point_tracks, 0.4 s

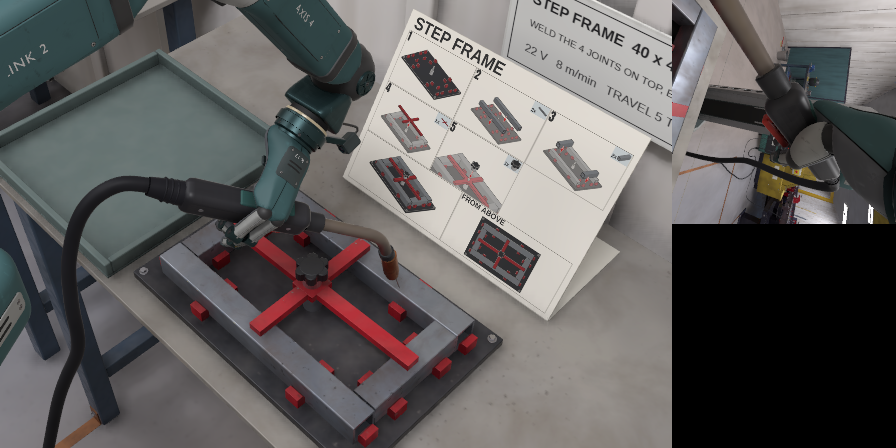R -133 6 1062, -75 48 45, 4 71 -71, 0, tips 15 36 125, 23 58 124, 5 41 101. Base. Camera 1886, 1 -68 -73
0: (297.6, 177.8, 1.009)
1: (225.2, 222.2, 1.069)
2: (224.3, 234.0, 1.055)
3: (0.015, 0.036, 0.125)
4: (0.023, 0.058, 0.124)
5: (0.005, 0.041, 0.101)
base: (0.000, 0.000, 0.000)

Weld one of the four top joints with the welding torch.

0: (350.5, 205.6, 0.989)
1: (275.0, 241.3, 1.058)
2: (272.2, 253.2, 1.043)
3: (0.016, 0.056, 0.120)
5: (0.006, 0.031, 0.089)
